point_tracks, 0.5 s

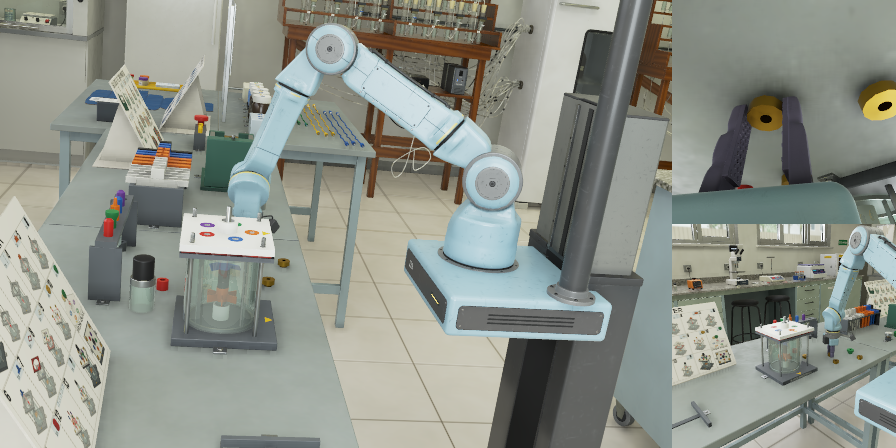R -204 100 1720, -12 95 30, 92 22 -32, 26. Base. Camera 1421, 12 -95 -29
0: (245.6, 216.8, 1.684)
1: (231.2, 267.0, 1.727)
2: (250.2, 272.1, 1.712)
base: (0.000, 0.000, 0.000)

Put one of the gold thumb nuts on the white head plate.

0: (246.3, 203.7, 1.676)
1: (233.6, 255.0, 1.718)
2: (248.9, 259.1, 1.706)
